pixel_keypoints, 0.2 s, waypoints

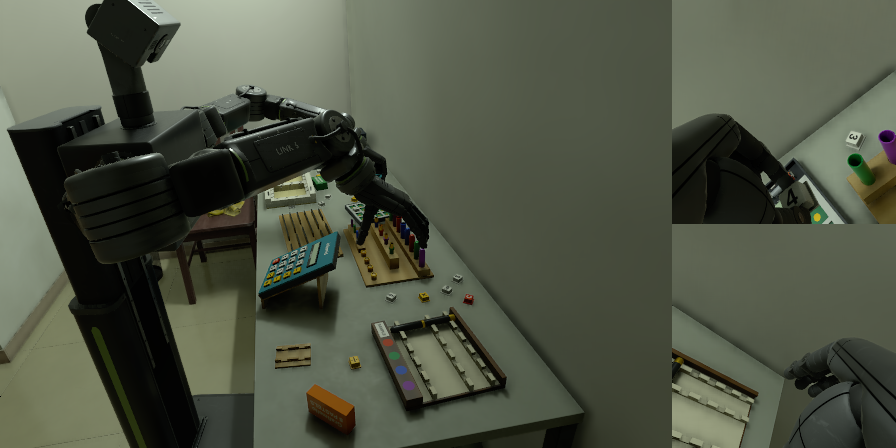R 91 24 712, 6 89 45, 100 -4 -6, 81, tips 13 -10 103, 18 89 104, 3 90 105, -11 90 102, -24 88 86. L 127 -133 1346, 8 93 37, -99 13 -11, 6, tips 13 -26 105, 13 -53 105, 6 -37 56, -8 -35 50, -18 -34 45. Base. Camera 640, -7 -89 -45

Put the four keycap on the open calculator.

R553418500 L533389553532443551537442551t500493498i501506498m500500500r500500500l500500500 B500500500
